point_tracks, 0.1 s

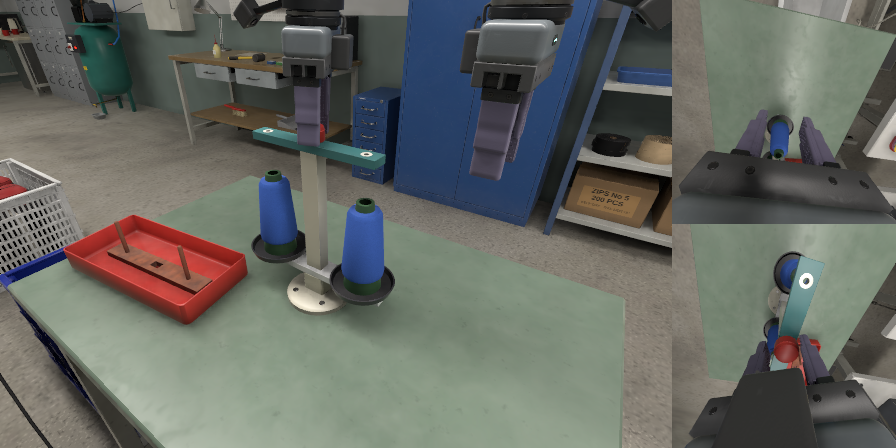R -30 -126 480, -3 85 53, -19 52 -84, 44. L 163 -69 367, 1 85 52, -58 43 -69, 46. Base. Camera 1171, -1 -85 -52
0: (312.2, 26.8, 0.416)
1: (318.2, 121.9, 0.507)
2: (306.8, 136.2, 0.453)
10: (525.2, 21.4, 0.304)
11: (484.5, 166.0, 0.344)
12: (502.3, 146.5, 0.390)
base: (0.000, 0.000, 0.000)

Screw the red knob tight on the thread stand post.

0: (312.6, 26.1, 0.417)
1: (309.4, 121.6, 0.506)
2: (317.0, 135.7, 0.453)
10: (525.2, 21.4, 0.304)
11: (484.6, 166.0, 0.344)
12: (502.4, 146.4, 0.390)
